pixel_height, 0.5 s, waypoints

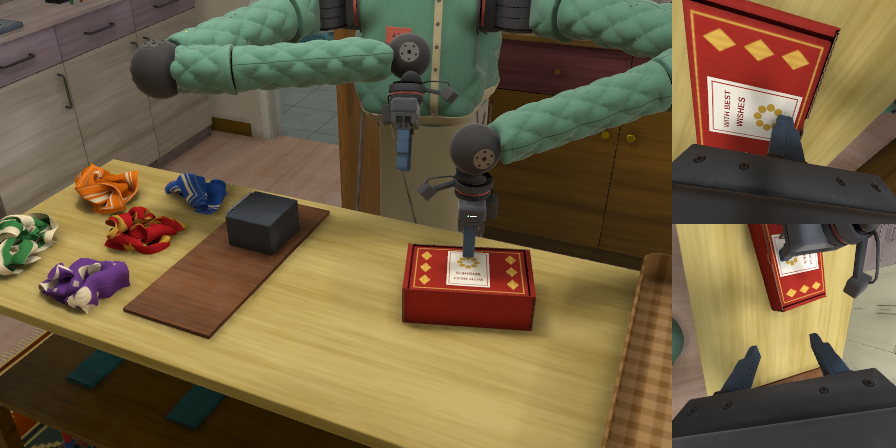R 106 617 1226, -8 87 -49, -14 -50 -86, 70. L 217 737 1098, 0 100 0, 16 0 99, 0. Base. Camera 825, -2 52 85, 100 4 0

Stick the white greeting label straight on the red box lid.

R403162208500500500500 L471241104500502500507 B500500500
